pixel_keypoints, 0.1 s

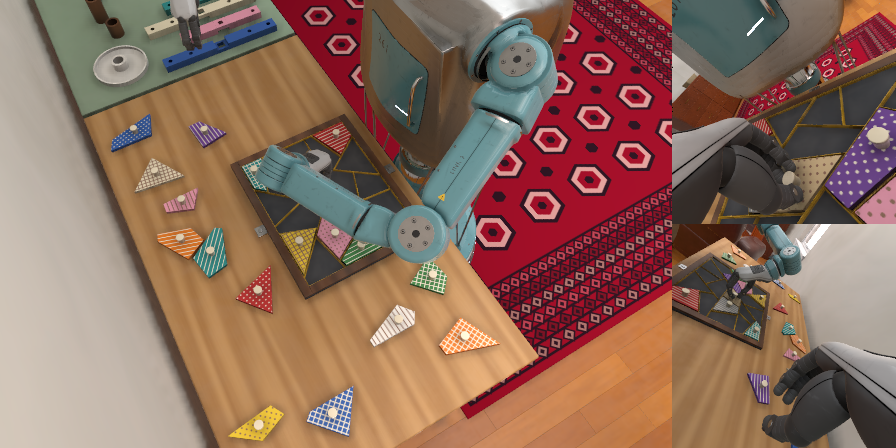R -313 -419 1151, 1 48 88, 7 87 -48, 25, tips 15 27 124, 21 67 125, 4 66 125. L -40 -81 1132, 1 48 88, -45 78 -42, 14, tips 15 -34 125, 22 -64 126, 4 -60 125. Base. Camera 986, -1 -48 -88

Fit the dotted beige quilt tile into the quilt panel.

R346152500361209501360234499t500500500i500500500m500500500 L479394487476455486486431491t500508500i499496499m500493500 B500500500
